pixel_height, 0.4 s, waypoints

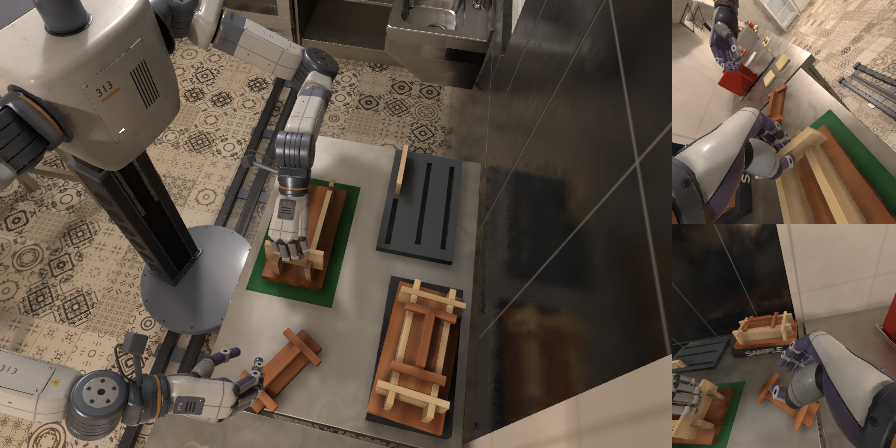R -145 751 199, 37 64 67, 88 0 -48, 27, tips 15 25 124, 21 68 125, 4 68 125, -12 68 121, -28 70 109. L -94 854 462, 12 98 -13, 26 10 96, 7, tips 15 -34 124, 21 -56 125, 3 -55 125, -13 -55 121, -27 -52 109. Base. Camera 945, 1 85 53, 100 -1 0

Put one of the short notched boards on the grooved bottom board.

R244360194500499500501t500500500i500500500m500500500l500500500 L289251084510500498493t499485495i499509497m501505498r500499500l500499500 B500501500
